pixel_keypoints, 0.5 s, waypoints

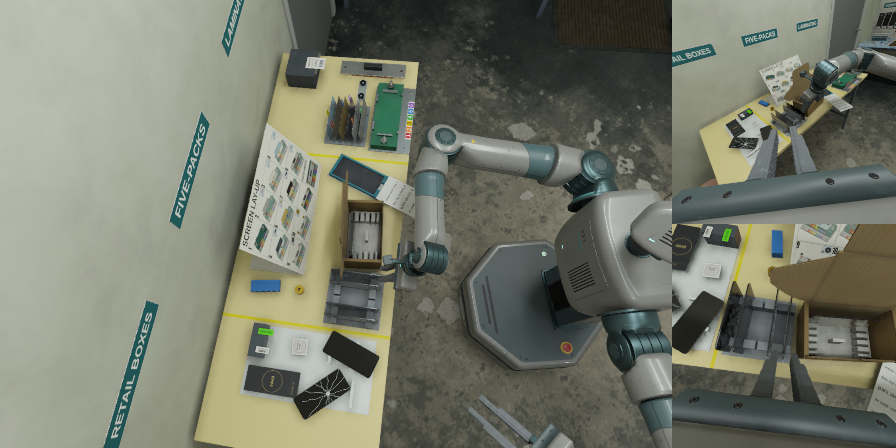R 143 149 1270, -33 25 91, 15 -94 32, 22. L 301 385 896, -56 -40 72, 72 -67 19, 22. Base. Camera 1360, -7 -34 -94

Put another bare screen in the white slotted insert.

R561565524542585522544566522 L692839500 B500500500
